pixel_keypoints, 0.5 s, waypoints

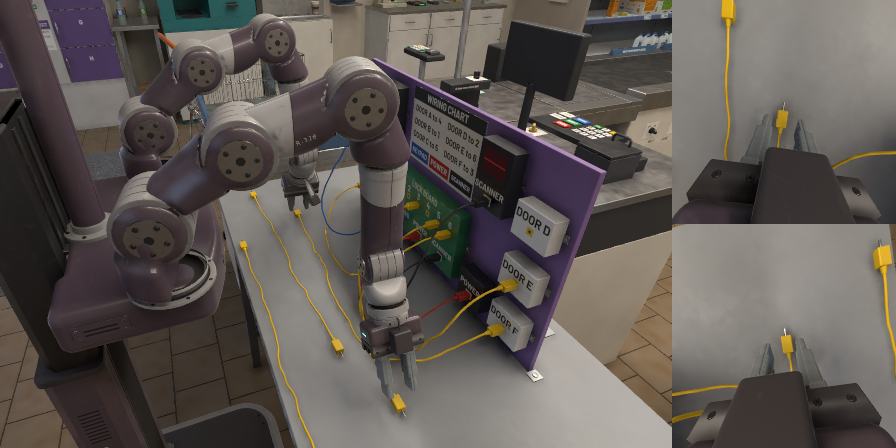R 109 277 747, 16 97 17, -93 20 -30, 34. L -109 -58 1261, -12 54 83, 96 -16 25, 34. Base. Camera 1537, 0 -84 -55

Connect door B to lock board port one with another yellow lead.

R549664520572752519545766520 L463445517470480516453485516 B500500500
